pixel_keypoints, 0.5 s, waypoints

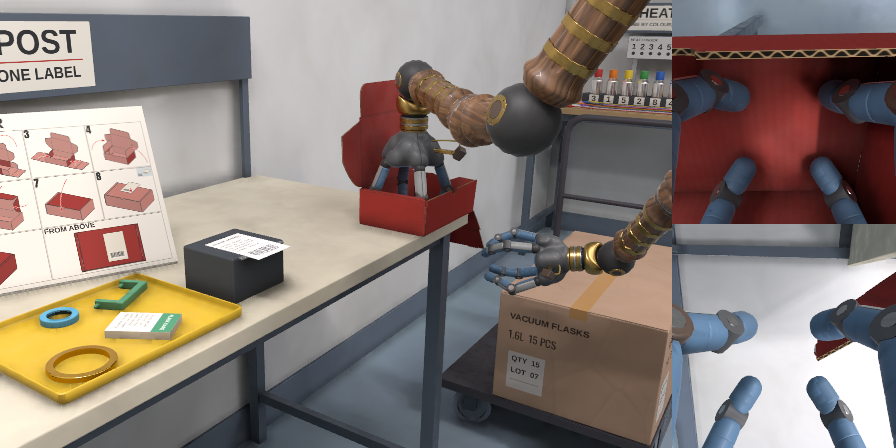R 386 91 1637, -90 5 43, 17 -87 46, 64, tips 0 -42 179, 41 0 179, 0 42 179, -42 0 179. L 162 -25 1443, 0 96 29, 15 29 -95, 79, tips 0 50 179, 48 -1 179, 0 -49 179, -48 -1 179. Base. Camera 1264, 0 -96 -29

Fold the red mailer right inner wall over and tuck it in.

R689548513639574513642526515i500500500m500500500r500500500 L575408501579499499567479503t500500501i503502501m500500500r495503501 B500500500
